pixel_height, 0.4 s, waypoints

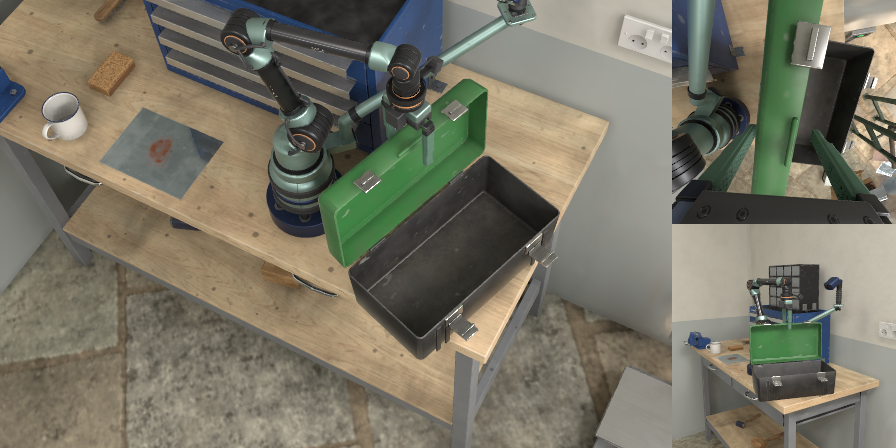R 10 1470 1057, 1 100 0, 71 -1 -70, 80. Camera 1794, -7 85 52, 100 9 0

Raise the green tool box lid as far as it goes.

R390133316492502468501
